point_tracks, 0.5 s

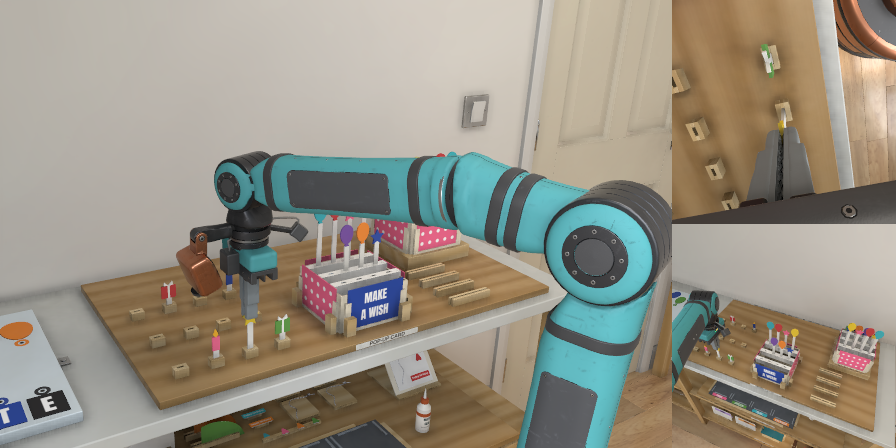R -144 143 1181, -3 94 35, 54 31 -78, 2. Base. Camera 654, 4 -94 -35
0: (247.9, 242.0, 1.140)
1: (245.5, 306.2, 1.190)
2: (251.5, 311.6, 1.173)
base: (0.000, 0.000, 0.000)

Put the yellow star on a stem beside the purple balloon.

0: (254.0, 204.2, 1.128)
1: (251.7, 270.9, 1.178)
2: (257.1, 275.4, 1.162)
